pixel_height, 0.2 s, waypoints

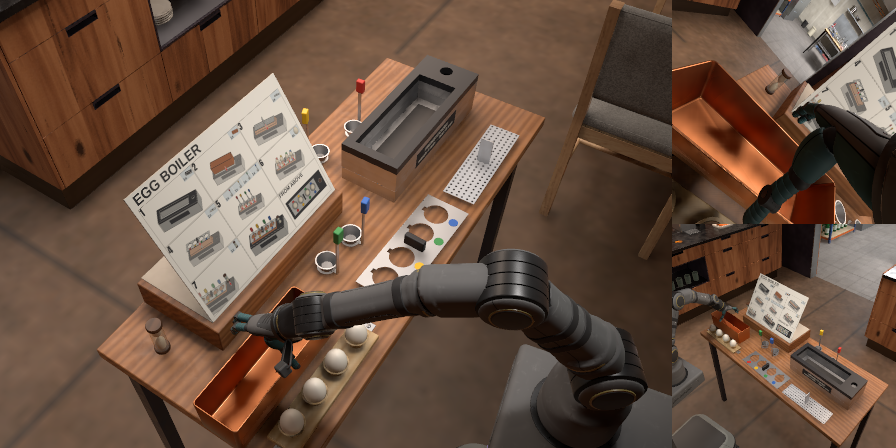R -133 1062 599, 0 100 0, -83 0 55, 81, tips 12 -28 92, 18 106 92, 3 107 94. Base. Camera 1180, 0 77 64, 100 1 0

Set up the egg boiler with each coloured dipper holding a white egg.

R266356089500500500499t500504504i500497503m500495504
